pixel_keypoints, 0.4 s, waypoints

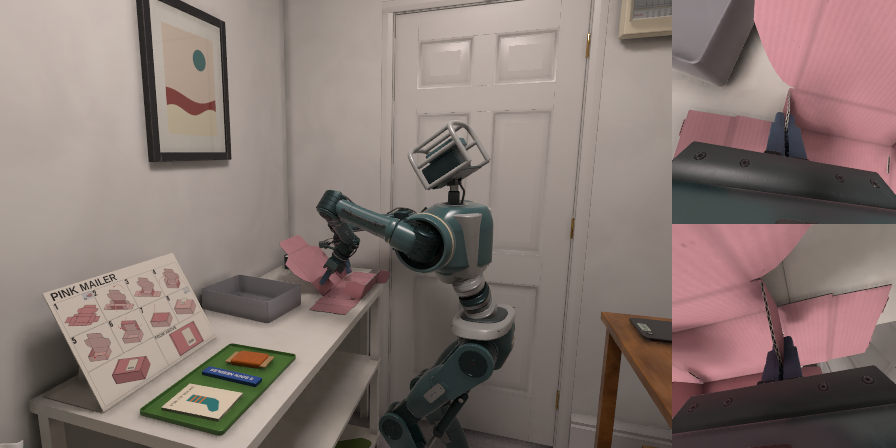R 57 210 1910, 27 96 6, 35 -16 93, 2. L -52 230 1706, -51 80 33, 35 -16 92, 2. Base. Camera 574, -1 -99 -17

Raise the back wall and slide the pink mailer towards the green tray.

R510531494515570499515569493 L506552494490584492489586498 B500500500
